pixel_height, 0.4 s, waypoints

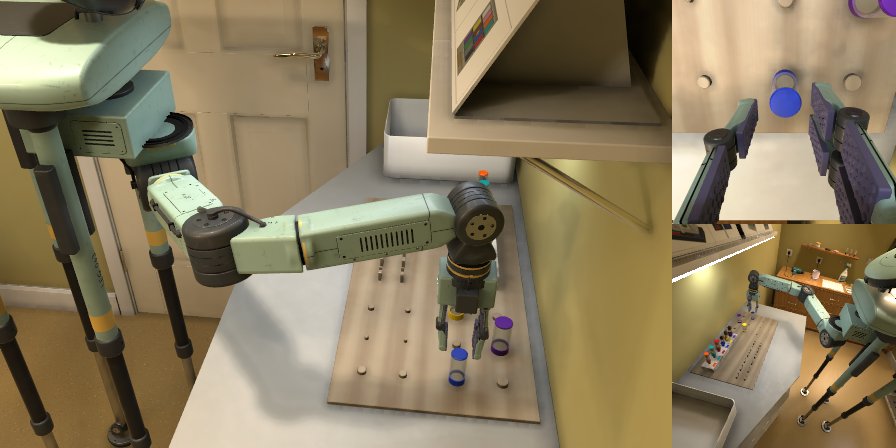R 178 767 765, 0 100 0, 99 0 -14, 40. Base. Camera 868, -2 57 82, 100 3 0

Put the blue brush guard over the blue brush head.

R458355066500500500500
